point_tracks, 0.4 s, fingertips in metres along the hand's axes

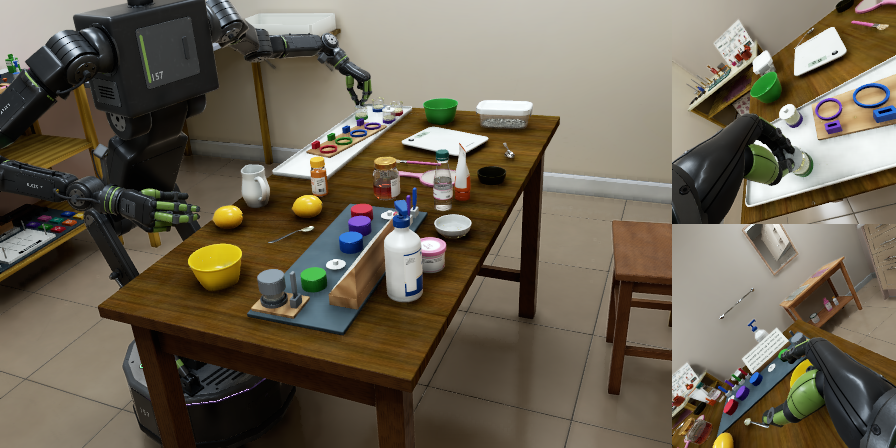R -318 -42 1483, 90 -2 43, 40 39 -83, 84, tips 15 -3 125, 23 95 127, 7 96 126, -10 40 66, -21 39 60. L 84 -421 2378, 12 92 38, -94 -2 35, 0, tips 15 -37 124, 24 -56 126, 6 -48 123, -10 -43 56, -22 -42 51. Base. Camera 1514, -9 -89 -45
0: (128.9, 203.5, 1.431)
1: (181.2, 194.8, 1.526)
2: (192.1, 212.4, 1.440)
3 thumb: (0.015, -0.003, 0.125)
4 index: (0.023, 0.095, 0.127)
5 middle: (0.007, 0.096, 0.126)
6 ring: (-0.010, 0.040, 0.066)
7 little: (-0.021, 0.039, 0.060)
10: (355.7, 65.4, 2.332)
11: (356.6, 100.6, 2.381)
12: (362.1, 100.4, 2.375)
13 thumb: (0.015, -0.037, 0.124)
14 index: (0.024, -0.056, 0.126)
15 middle: (0.006, -0.048, 0.123)
16 ring: (-0.010, -0.043, 0.056)
17 little: (-0.022, -0.042, 0.051)
base: (0.000, 0.000, 0.000)

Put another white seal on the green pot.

0: (128.3, 203.9, 1.431)
1: (180.7, 195.0, 1.526)
2: (191.7, 212.6, 1.440)
4 index: (0.024, 0.100, 0.125)
10: (355.7, 68.2, 2.335)
11: (356.6, 103.3, 2.385)
12: (362.1, 103.1, 2.378)
13 thumb: (0.017, -0.047, 0.121)
14 index: (0.022, -0.046, 0.123)
15 middle: (0.006, -0.046, 0.122)
16 ring: (-0.010, -0.044, 0.056)
17 little: (-0.021, -0.042, 0.051)
